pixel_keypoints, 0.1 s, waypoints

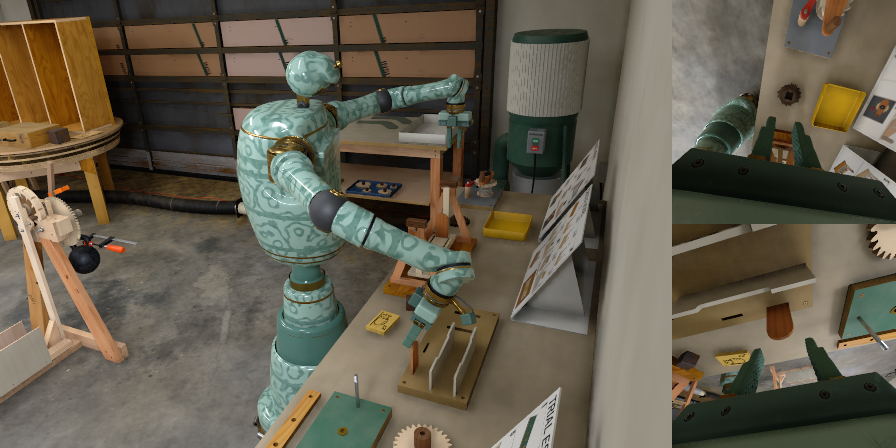R 178 253 1234, -33 77 55, -44 39 -81, 58. L 439 -295 1973, 7 91 41, 89 12 -43, 24. Base. Camera 872, -7 -91 -41

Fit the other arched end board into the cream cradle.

R598625510581663509571692510 L617332500622380500611379500 B500500500
